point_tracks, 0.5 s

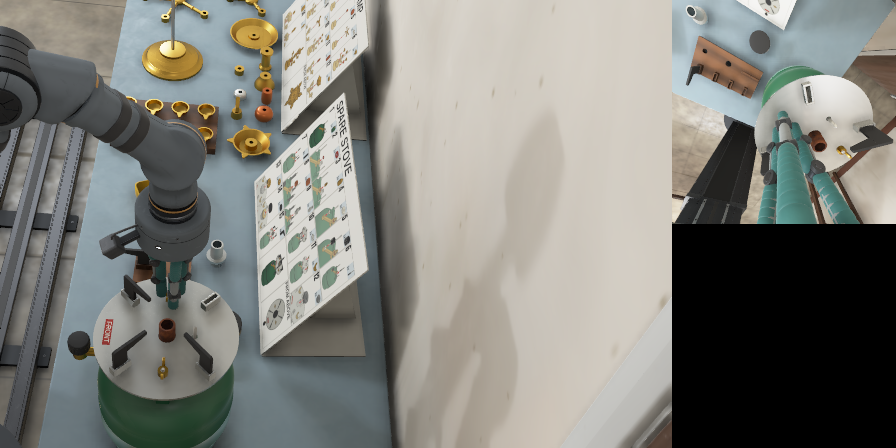R -245 102 1340, -15 64 76, 95 30 -6, 16. Camera 1391, 15 -64 -76
0: (171.5, 241.5, 1.249)
1: (159.5, 287.8, 1.341)
2: (182.1, 295.1, 1.339)

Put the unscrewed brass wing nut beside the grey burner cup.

0: (171.5, 240.3, 1.249)
1: (163.6, 295.0, 1.333)
2: (179.4, 285.4, 1.348)
